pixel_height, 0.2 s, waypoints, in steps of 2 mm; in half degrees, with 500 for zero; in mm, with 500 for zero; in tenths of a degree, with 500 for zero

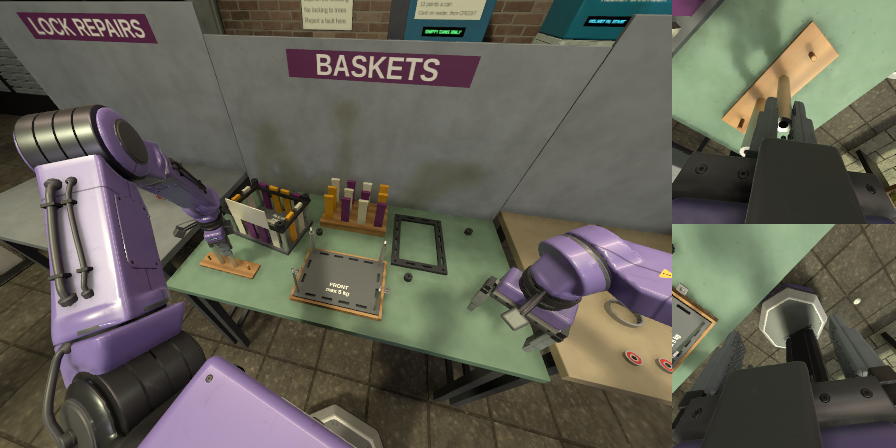R 326 451 175, 0 100 0, 68 0 -74, 94. L -367 596 473, 0 100 0, 32 0 -95, 17. Base. Camera 1505, 0 71 71, 100 0 0

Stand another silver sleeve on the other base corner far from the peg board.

R500321527500500500500 L225246462500500500483
